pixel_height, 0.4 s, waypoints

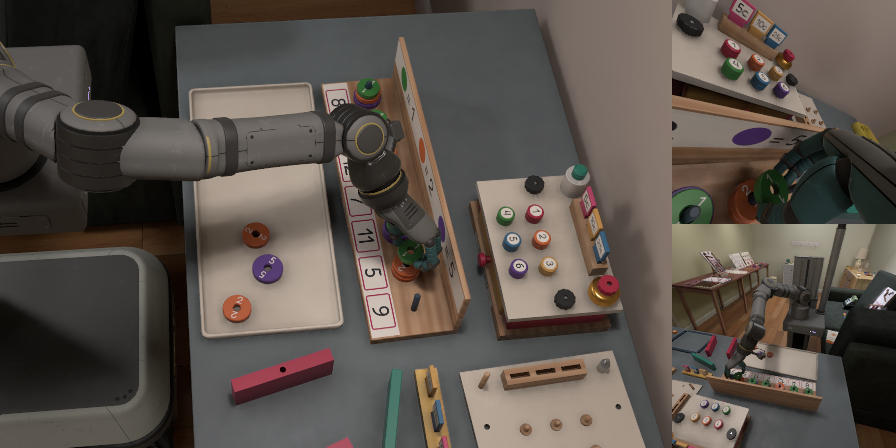R 171 1148 643, 0 100 0, 77 0 -64, 29, tips 12 18 104, 18 61 105, 4 59 105. Base. Camera 1226, 5 86 51, 100 -6 0

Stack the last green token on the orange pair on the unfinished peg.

R407255059500498500486t501511498i499491498m500497499 B500500500
